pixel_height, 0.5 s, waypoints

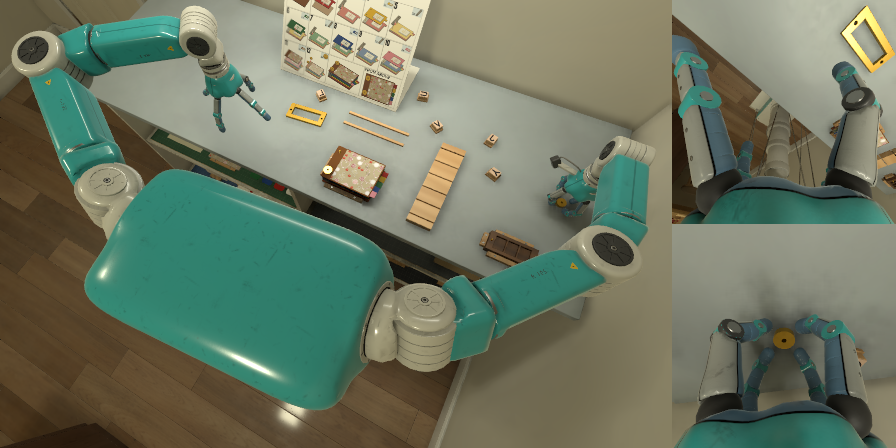R 549 826 353, -1 100 -1, 100 1 5, 38, tips 0 -26 123, 25 0 123, 0 26 123, -26 0 123. L -295 665 566, 0 100 0, 46 0 89, 124, tips 0 69 123, 94 0 110, 0 -69 123, -96 0 108. Base. Camera 845, -6 94 34, 100 6 0

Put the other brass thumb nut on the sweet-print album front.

R561201013500500500492t500505500i496500500m500496500r505500500 L236107179500500500499t500500500i502500498m500500500r500500500 B500500500
